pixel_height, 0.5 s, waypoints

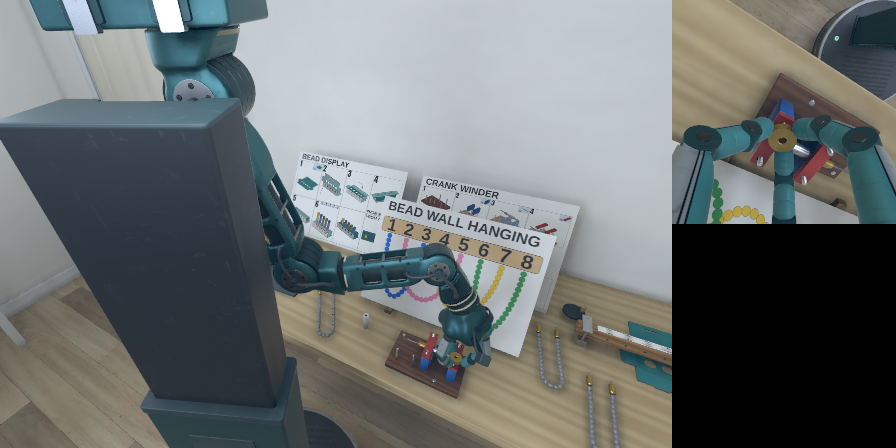R 237 647 444, 0 100 -1, -87 1 49, 21, tips 0 -20 152, 15 9 151, -16 9 152. Base. Camera 738, -2 56 83, 100 3 0

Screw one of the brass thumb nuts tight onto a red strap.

R454358085500500500485t500505498i498497499m504495498
